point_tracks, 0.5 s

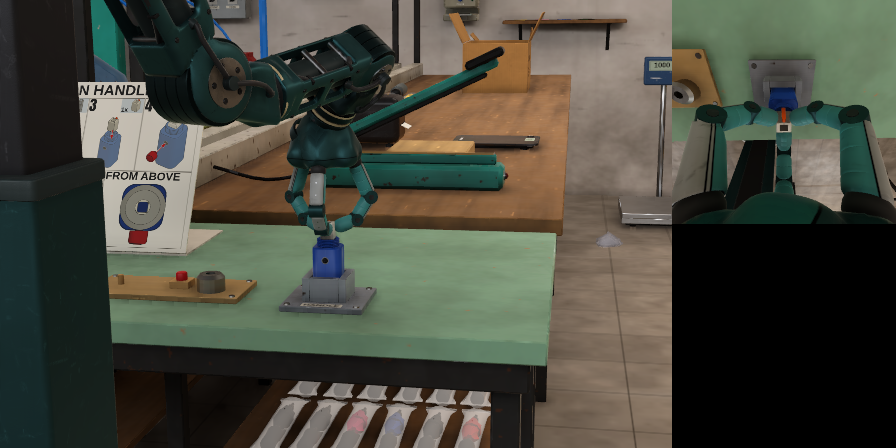R -10 13 1437, 5 97 22, 74 12 -66, 15, tips 0 -17 136, 14 8 136, -13 7 136. Base. Camera 393, -2 -98 -20
0: (323.3, 142.6, 1.410)
1: (317.8, 231.0, 1.449)
2: (337.5, 234.3, 1.426)
3: (0.000, -0.017, 0.136)
4: (0.014, 0.008, 0.136)
5: (-0.013, 0.007, 0.136)
base: (0.000, 0.000, 0.000)

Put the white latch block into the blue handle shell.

0: (323.1, 145.4, 1.411)
1: (316.5, 233.4, 1.451)
2: (338.7, 237.2, 1.425)
3: (0.000, -0.020, 0.136)
4: (0.017, 0.009, 0.137)
5: (-0.015, 0.009, 0.136)
